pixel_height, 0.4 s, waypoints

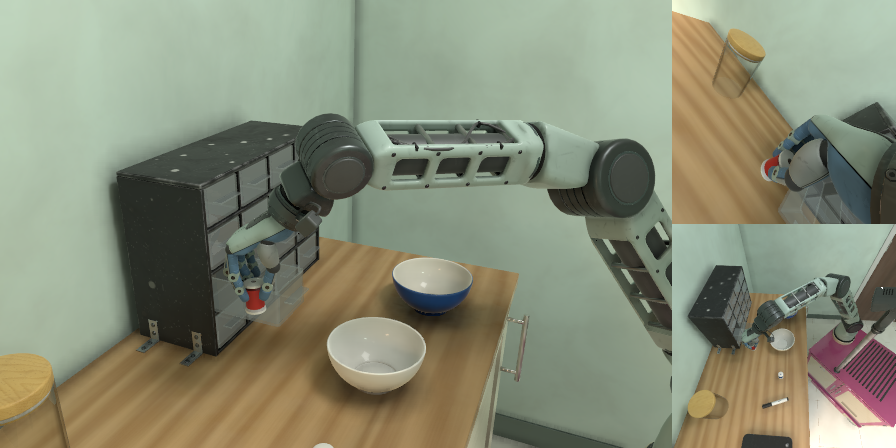R -109 379 672, 0 100 0, -99 0 15, 10, tips 13 27 104, 18 48 106, 3 51 105, -10 43 102, -24 45 92. Camera 569, 0 39 92, 100 0 0

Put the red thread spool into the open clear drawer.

R266245222500518500490t500507498i499495498m500497499r500500500l500500500
